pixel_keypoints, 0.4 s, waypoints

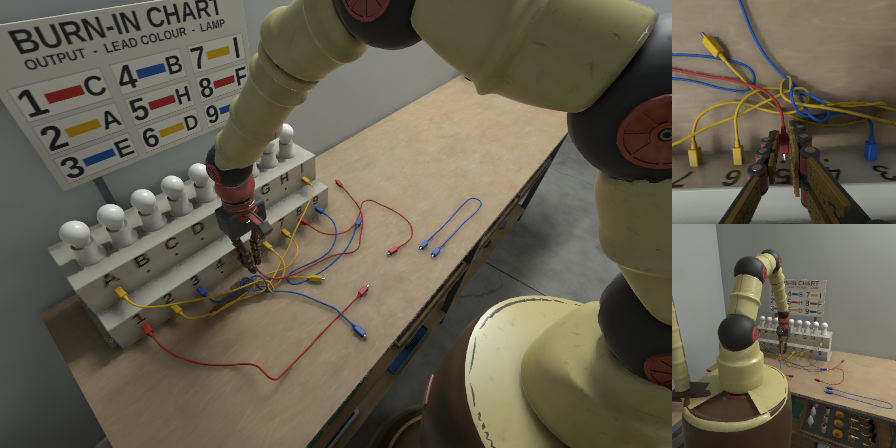R -200 87 806, -3 71 70, -67 51 -54, 12. Base. Camera 688, 2 -71 -70

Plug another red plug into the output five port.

R409507515420554510414562518 B500500500
